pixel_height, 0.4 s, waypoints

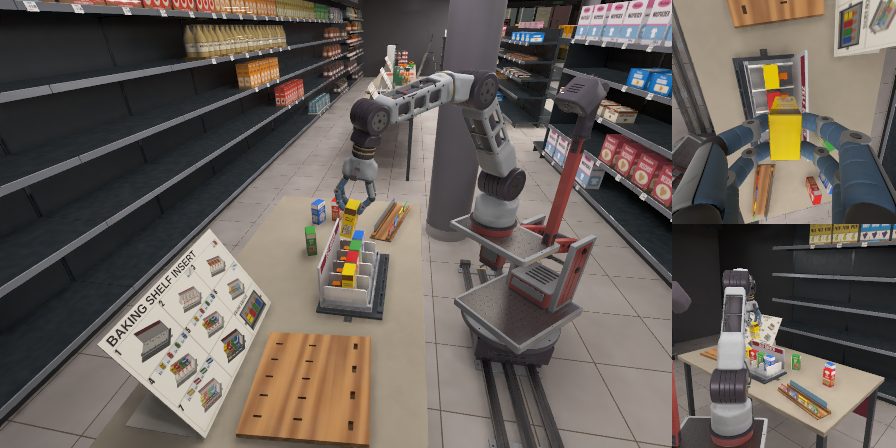R 34 439 885, -17 98 3, -95 -18 25, 29, tips 18 -21 147, 18 24 146, -18 24 146, -18 -22 146. Base. Camera 747, -2 49 87, 100 4 0

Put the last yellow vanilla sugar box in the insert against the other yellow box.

R368223278501494503485t500515495i500479493m500479493r500519494 B500500500
